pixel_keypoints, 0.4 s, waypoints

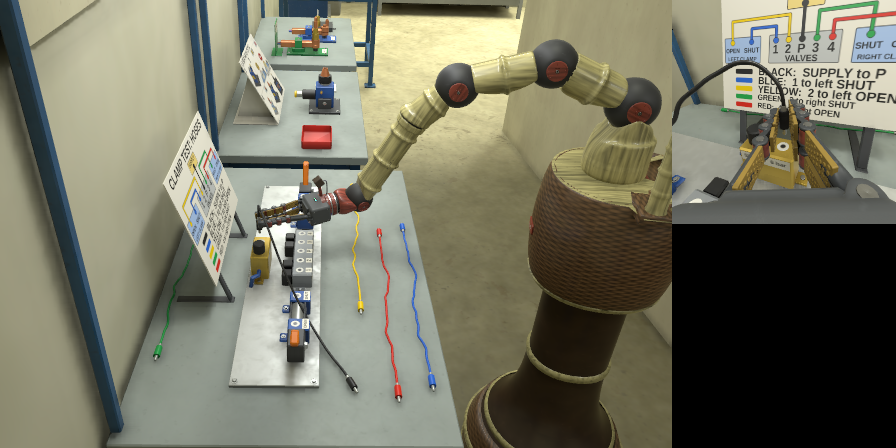R -196 -9 1634, -94 24 -25, -34 -52 78, 14. Base. Camera 1880, 3 -84 -54

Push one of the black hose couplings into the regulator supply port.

R470486505430505509428499502
